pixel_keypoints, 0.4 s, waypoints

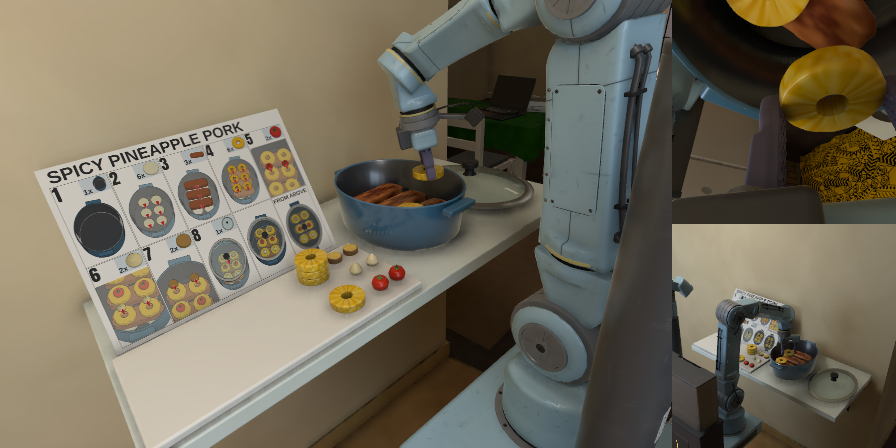R 173 -96 776, 29 86 43, 4 -46 89, 53. Camera 432, -11 -88 -46

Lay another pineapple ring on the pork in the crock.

R584327521600429524593410516
